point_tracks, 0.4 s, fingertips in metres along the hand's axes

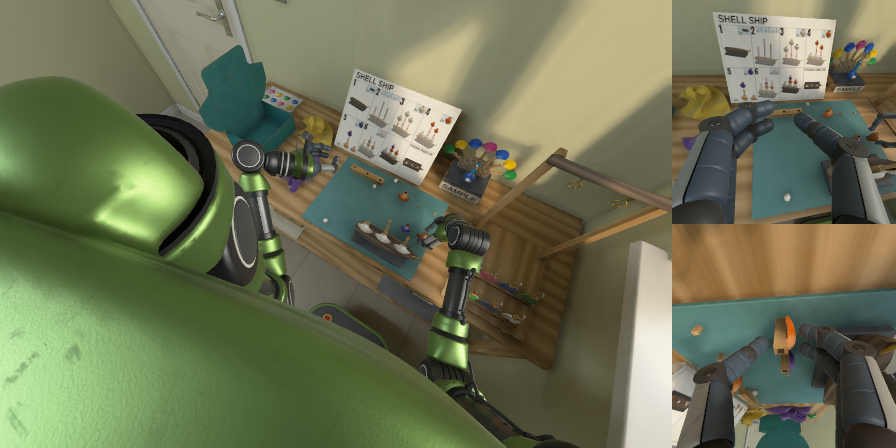R 314 38 843, -26 23 94, -53 77 -34, 33, tips 0 -26 146, 12 25 147, -12 24 147. L -17 -198 699, 61 -38 70, 73 61 -30, 21, tips 0 20 145, 12 -19 147, -12 -18 147. Base. Camera 1605, 0 -44 -90
0: (448.9, 226.4, 0.730)
1: (428.0, 228.0, 0.852)
2: (421.7, 240.0, 0.834)
3 thumb: (0.000, -0.026, 0.146)
4 index: (0.012, 0.025, 0.147)
5 middle: (-0.012, 0.024, 0.147)
10: (299.9, 163.5, 0.616)
11: (334.4, 158.5, 0.693)
12: (324.2, 151.1, 0.706)
13 thumb: (0.000, 0.020, 0.145)
14 index: (0.012, -0.019, 0.147)
15 middle: (-0.012, -0.018, 0.147)
base: (0.000, 0.000, 0.000)

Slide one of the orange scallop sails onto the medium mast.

0: (447.3, 228.1, 0.741)
1: (426.8, 229.4, 0.863)
2: (420.7, 241.3, 0.845)
4 index: (0.012, 0.024, 0.147)
5 middle: (-0.012, 0.024, 0.146)
10: (299.9, 163.4, 0.616)
11: (334.3, 158.5, 0.693)
12: (324.1, 151.1, 0.706)
13 thumb: (0.000, 0.020, 0.146)
